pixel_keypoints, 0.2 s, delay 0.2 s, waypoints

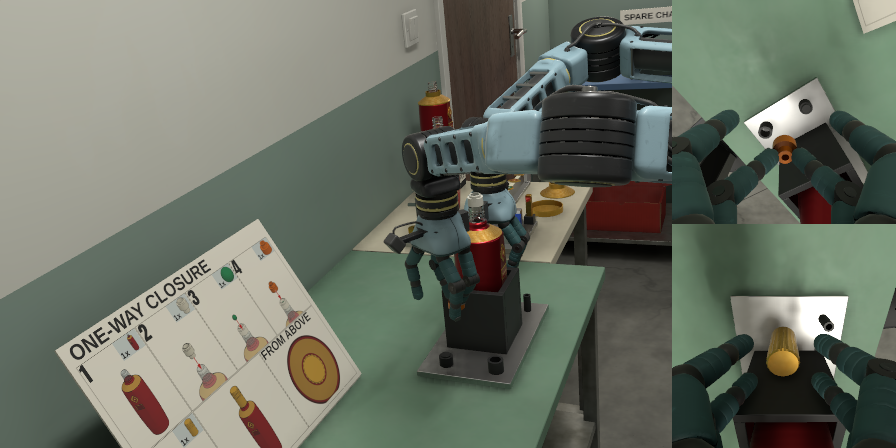R 271 67 1343, 12 94 31, 89 4 -46, 47, tips 19 -32 131, 19 32 131, -19 32 131, -19 -31 132. L 162 107 1147, 13 92 36, -51 -25 83, 71, tips 19 44 131, 19 -43 131, -19 -12 131, -19 14 132. Base. Camera 673, -14 -93 -35

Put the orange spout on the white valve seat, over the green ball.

R651457500634554501675557499t500500500i500501500m500500500r500500500 L600379473583492466634504480t500500500i500500500m500502499r500497499 B500500500
